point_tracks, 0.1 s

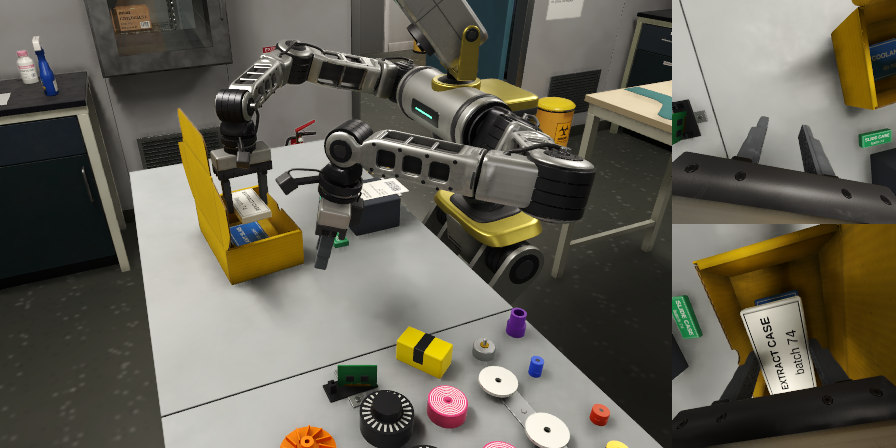R -186 -44 1099, 2 86 51, -89 25 -38, 62. L -23 49 893, -21 80 56, 4 -56 83, 40. Base. Camera 623, -2 -86 -51
0: (239.3, 148.3, 1.038)
1: (264.5, 197.4, 1.114)
2: (226.9, 206.5, 1.083)
10: (336.3, 192.8, 0.826)
11: (322.4, 241.3, 0.918)
12: (320.2, 262.9, 0.868)
base: (0.000, 0.000, 0.000)

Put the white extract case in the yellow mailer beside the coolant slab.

0: (241.6, 167.5, 1.058)
1: (265.7, 214.5, 1.134)
2: (230.2, 223.7, 1.104)
10: (336.1, 193.0, 0.826)
11: (322.2, 241.5, 0.918)
12: (320.0, 263.0, 0.868)
